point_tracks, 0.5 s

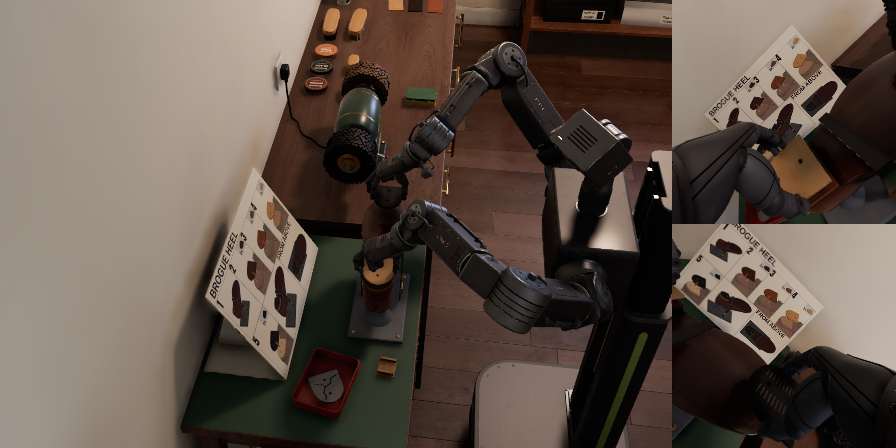R 127 -70 1872, 2 72 69, -99 -8 12, 62, tips 13 4 105, 19 79 107, 5 78 105, -8 36 47, -18 35 43. L 95 98 1725, 2 73 69, 99 9 -13, 62, tips 13 -3 105, 20 -78 105, 5 -78 105, -8 -35 47, -18 -35 43. Base. Camera 1461, -2 -72 -69
0: (389.1, 154.8, 1.790)
1: (404.9, 195.2, 1.868)
2: (371.0, 192.5, 1.877)
3: (0.013, 0.004, 0.105)
4: (0.019, 0.079, 0.107)
5: (0.005, 0.078, 0.105)
6: (-0.008, 0.036, 0.047)
7: (-0.018, 0.035, 0.043)
10: (378.8, 228.3, 1.642)
11: (396.4, 269.0, 1.720)
12: (359.6, 265.5, 1.730)
13: (0.013, -0.003, 0.105)
14: (0.020, -0.078, 0.105)
15: (0.005, -0.078, 0.105)
16: (-0.008, -0.035, 0.047)
17: (-0.018, -0.035, 0.043)
base: (0.000, 0.000, 0.000)

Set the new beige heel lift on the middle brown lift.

0: (389.1, 154.7, 1.790)
1: (401.6, 194.9, 1.868)
2: (374.2, 192.7, 1.876)
3: (0.014, 0.042, 0.097)
4: (0.018, 0.064, 0.108)
5: (0.005, 0.056, 0.101)
6: (-0.009, 0.036, 0.046)
10: (378.6, 230.1, 1.645)
11: (392.8, 270.4, 1.723)
12: (362.6, 267.5, 1.732)
13: (0.016, -0.043, 0.096)
14: (0.019, -0.056, 0.104)
15: (0.004, -0.058, 0.102)
16: (-0.008, -0.035, 0.048)
